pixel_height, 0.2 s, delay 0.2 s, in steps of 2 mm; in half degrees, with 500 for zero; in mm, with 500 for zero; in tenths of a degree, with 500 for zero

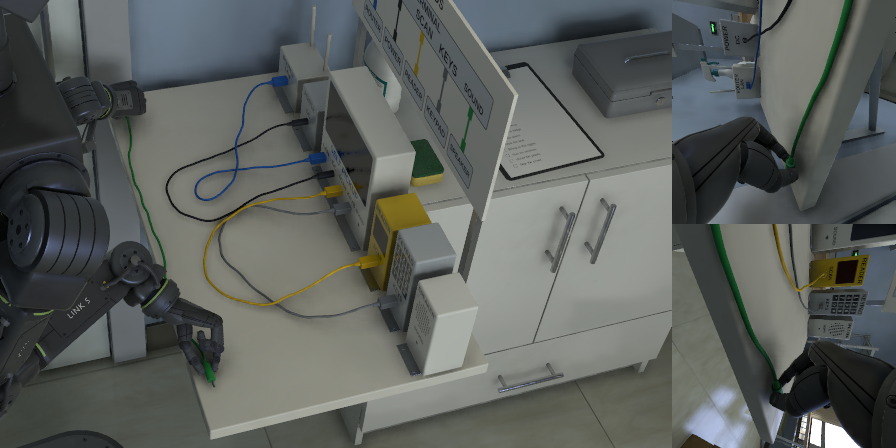R -72 1401 1042, 25 70 -67, 94 0 35, 2, tips 12 27 104, 13 48 106, 6 36 54, -9 34 49, -18 33 45. L -274 1400 1627, -21 71 67, -95 0 -31, 2, tips 12 -28 104, 13 -49 106, 5 -37 56, -8 -34 50, -18 -33 46. Base. Camera 2263, 6 72 70, 100 -9 0

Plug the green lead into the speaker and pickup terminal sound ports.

R216347454500472500498t501506498i501494498m500501501r500502500l500501499 L133098456500530500498t501492498i501508497m500500500r500500500l500499500 B500500500
